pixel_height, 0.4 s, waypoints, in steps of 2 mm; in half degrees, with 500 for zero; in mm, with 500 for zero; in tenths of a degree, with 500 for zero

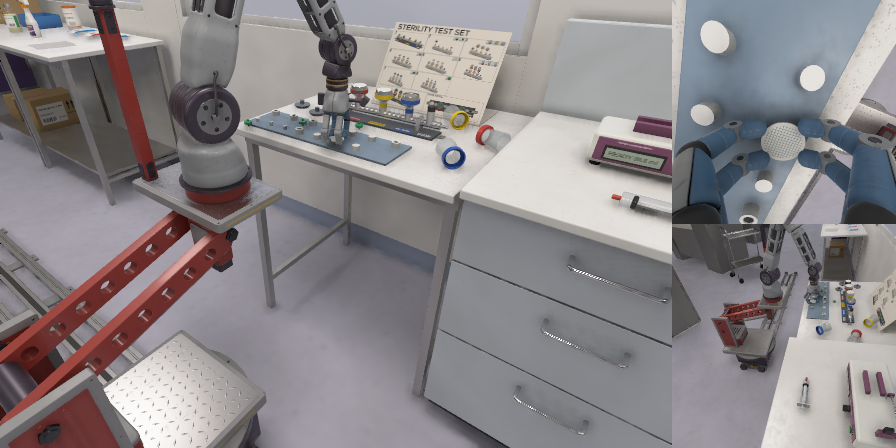R 2 440 1102, -1 100 -1, -24 -1 -97, 30, tips 19 -24 130, 18 22 131, -18 22 130, -18 -23 130. Base. Camera 1316, 0 55 83, 100 0 0

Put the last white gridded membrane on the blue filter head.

R335140438500500500482t500503499i500495499m500496499r500506497 B500500500
